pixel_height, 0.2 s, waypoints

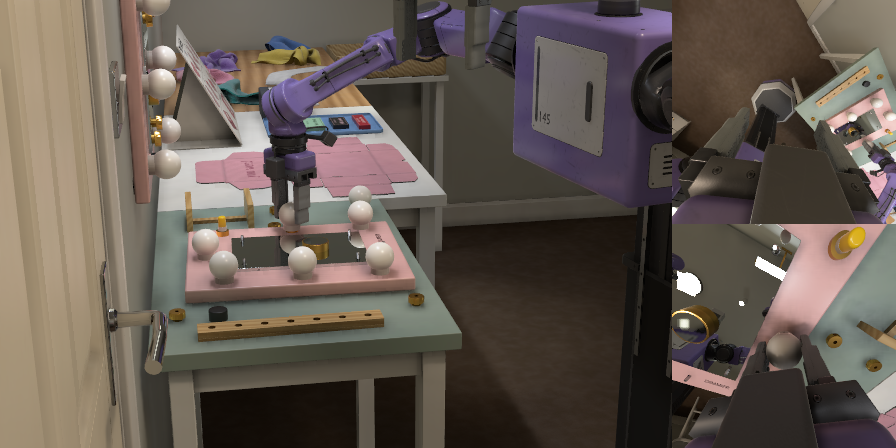R -95 602 1917, 0 100 0, -70 1 71, 46. L 122 208 1299, 0 100 0, -73 0 68, 94. Base. Camera 662, -1 31 95, 100 2 0

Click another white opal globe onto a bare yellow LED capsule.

R291217052500500500490 L439053453 B500500500
